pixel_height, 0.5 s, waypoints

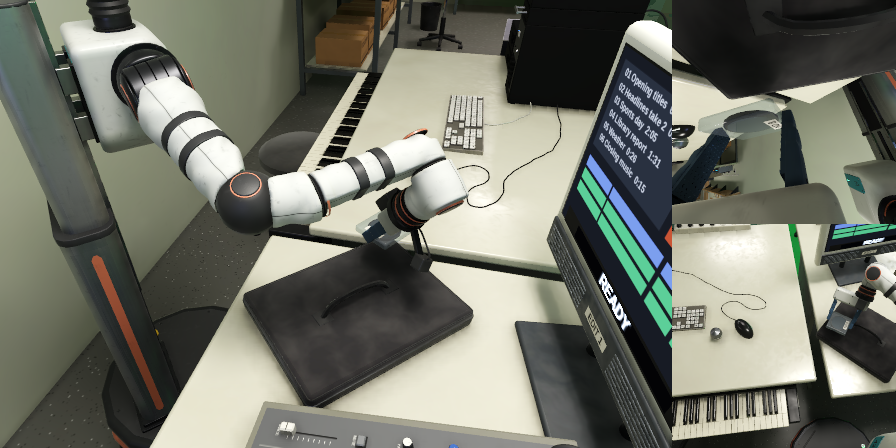R 67 521 650, -41 78 46, -74 1 -67, 79. Camera 641, 0 61 79, 100 0 0

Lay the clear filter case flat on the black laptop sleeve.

R368243100500499501494
